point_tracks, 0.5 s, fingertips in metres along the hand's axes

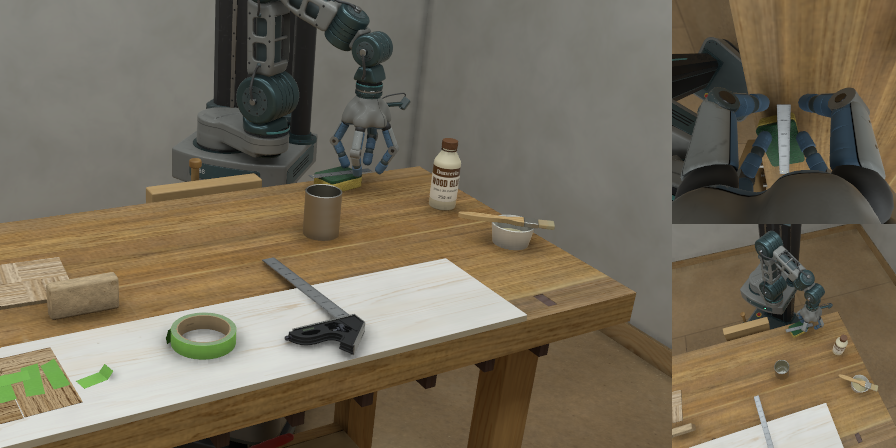R 60 -136 2018, -7 91 40, -30 36 -88, 60, tips 0 -39 157, 39 0 157, 0 39 157, -39 0 157. Camera 1631, 7 -91 -40
0: (366.1, 111.6, 1.970)
1: (366.5, 157.5, 2.053)
2: (356.7, 168.2, 1.983)
3 thumb: (0.000, -0.039, 0.157)
4 index: (0.039, 0.000, 0.157)
5 middle: (0.000, 0.039, 0.157)
6 ring: (-0.039, 0.000, 0.157)

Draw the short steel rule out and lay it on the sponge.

0: (369.0, 92.9, 1.950)
1: (371.0, 140.6, 2.032)
2: (361.2, 150.6, 1.960)
3 thumb: (0.000, -0.040, 0.157)
4 index: (0.039, 0.000, 0.158)
5 middle: (0.000, 0.040, 0.158)
